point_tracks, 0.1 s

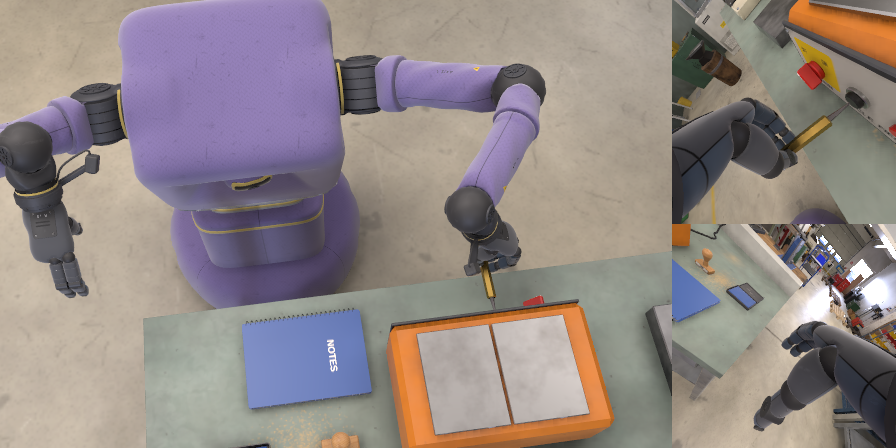R -400 54 1160, 0 43 91, 13 90 -42, 83, tips 17 -11 104, 26 92 107, 7 92 107. L 262 66 1319, -22 43 88, -97 3 -25, 7, tips 16 -28 105, 26 -51 106, 7 -51 106. Camera 1290, 0 -43 -90
0: (48.3, 225.4, 1.051)
1: (75.7, 228.3, 1.181)
2: (74.9, 289.4, 1.138)
3: (0.017, -0.011, 0.104)
4: (0.026, 0.092, 0.107)
5: (0.007, 0.092, 0.107)
10: (513.9, 231.9, 1.214)
11: (477.7, 261.3, 1.315)
12: (491.9, 260.5, 1.322)
13: (0.016, -0.028, 0.105)
14: (0.026, -0.051, 0.106)
15: (0.007, -0.051, 0.106)

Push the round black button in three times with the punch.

0: (48.3, 226.4, 1.051)
1: (75.7, 229.2, 1.182)
2: (74.9, 290.4, 1.138)
10: (513.5, 231.5, 1.215)
11: (479.4, 261.2, 1.317)
12: (489.8, 260.7, 1.322)
13: (0.022, -0.064, 0.086)
14: (0.026, -0.026, 0.090)
15: (0.007, -0.036, 0.098)
